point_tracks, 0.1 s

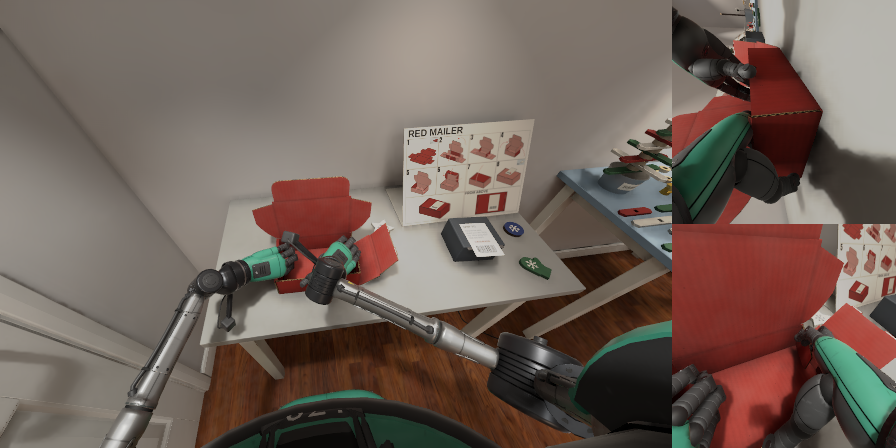R -32 103 646, -35 38 86, 63 -58 52, 96, tips 15 -36 106, 21 130 107, 5 131 107, -12 130 105, -31 125 83. L -156 101 680, 1 -14 99, -100 10 2, 30, tips 15 -25 124, 21 -69 126, 4 -69 125, -12 -70 122, -27 -72 109. Base. Head -8 46. Camera 606, 1 -66 -75
0: (339.2, 248.3, 0.543)
1: (308.0, 276.6, 0.616)
2: (336.6, 247.7, 0.676)
3: (0.015, -0.036, 0.106)
4: (0.021, 0.130, 0.107)
5: (0.005, 0.131, 0.107)
6: (-0.012, 0.130, 0.105)
7: (-0.031, 0.125, 0.083)
10: (267.1, 274.1, 0.562)
11: (270.7, 259.8, 0.681)
12: (288.1, 258.2, 0.680)
13: (0.015, -0.025, 0.124)
14: (0.021, -0.069, 0.126)
15: (0.004, -0.069, 0.125)
16: (-0.012, -0.070, 0.122)
17: (-0.027, -0.072, 0.109)
base: (0.000, 0.000, 0.000)
head: (-0.140, 0.802)

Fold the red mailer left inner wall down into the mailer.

0: (340.5, 248.6, 0.547)
1: (308.9, 276.5, 0.619)
2: (337.6, 248.3, 0.680)
4: (0.021, 0.130, 0.106)
5: (-0.020, 0.147, 0.091)
6: (0.001, 0.108, 0.114)
7: (-0.030, 0.125, 0.083)
10: (262.1, 274.8, 0.562)
11: (269.6, 259.6, 0.683)
12: (286.7, 258.4, 0.678)
13: (0.014, -0.025, 0.125)
15: (0.004, -0.068, 0.125)
17: (-0.028, -0.072, 0.109)
base: (0.000, 0.000, 0.001)
